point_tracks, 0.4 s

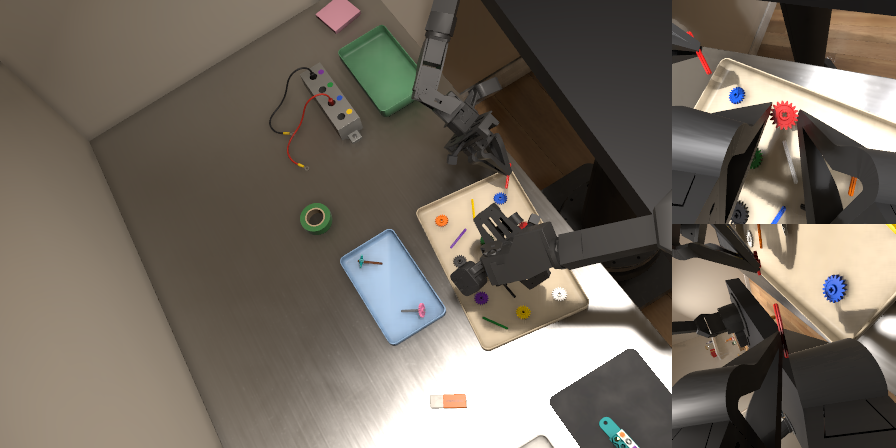R 309 -101 1214, 75 65 10, -24 12 96, 3. L 332 11 1183, 43 -26 86, 62 78 -7, 25. Camera 1188, -23 -40 -89
0: (456.6, 123.5, 1.202)
1: (508.3, 166.2, 1.203)
2: (502.1, 168.7, 1.225)
10: (508.8, 249.3, 1.080)
11: (530.7, 238.9, 1.182)
12: (514.7, 219.2, 1.185)

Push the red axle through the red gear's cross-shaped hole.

0: (457.6, 122.1, 1.206)
1: (509.2, 163.6, 1.211)
2: (503.0, 166.9, 1.230)
10: (502.5, 239.8, 1.086)
11: (517.3, 224.2, 1.192)
12: (515.3, 205.9, 1.182)
